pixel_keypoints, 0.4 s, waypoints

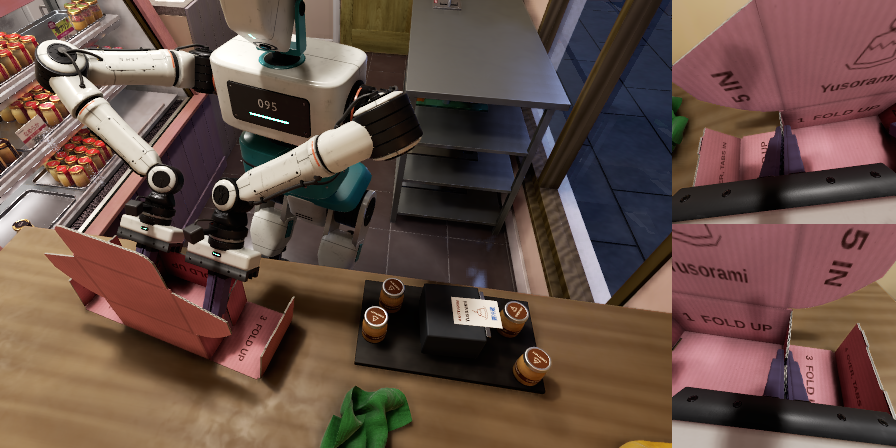R -427 156 850, -27 96 3, -93 -27 25, 2. L -237 197 760, -22 96 17, -93 -26 28, 2. Base. Camera 767, 1 -69 -73

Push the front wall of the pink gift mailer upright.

R314528501301610501296607499 L384566504365649511388661497 B500500500
